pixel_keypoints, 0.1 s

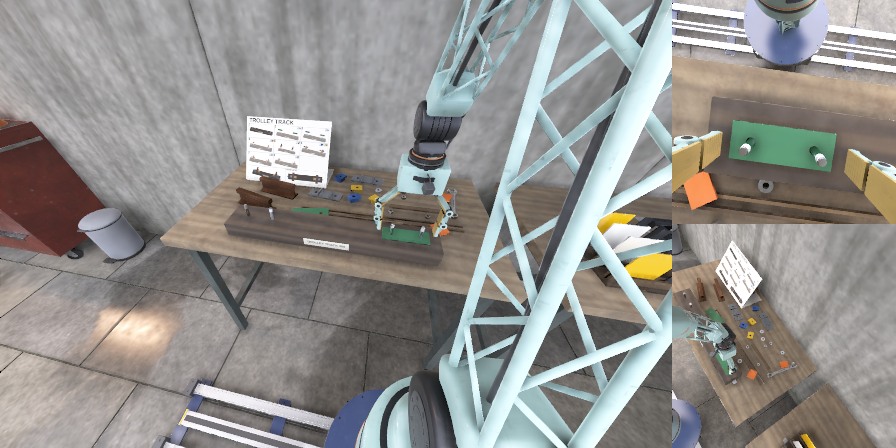R 233 17 740, 0 76 66, -98 -13 15, 167. Base. Head -20 42. Camera 597, 0 -75 -67

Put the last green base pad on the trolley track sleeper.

R572444476596497479535487480 B500500500
